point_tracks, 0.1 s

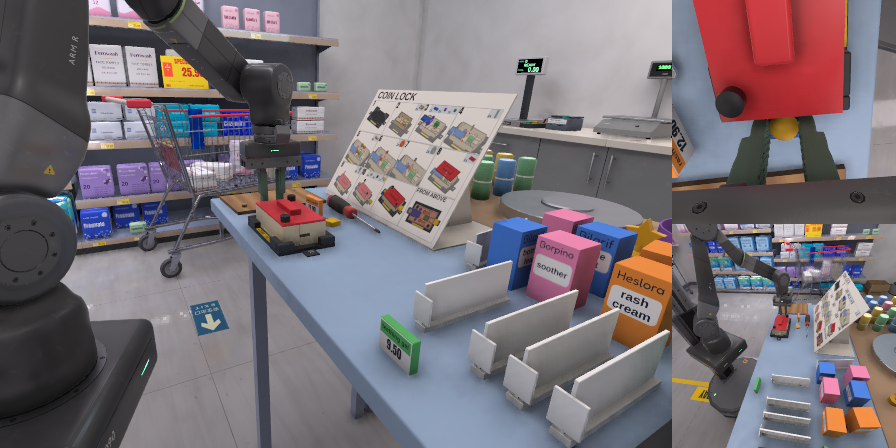R -131 -47 793, -3 94 33, -88 14 -45, 22. Base. Camera 266, 3 -94 -33
0: (269.5, 140.6, 0.753)
1: (280.8, 198.9, 0.803)
2: (261.4, 201.1, 0.784)
base: (0.000, 0.000, 0.000)

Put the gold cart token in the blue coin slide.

0: (269.9, 142.8, 0.755)
1: (276.2, 201.4, 0.800)
2: (266.9, 202.5, 0.791)
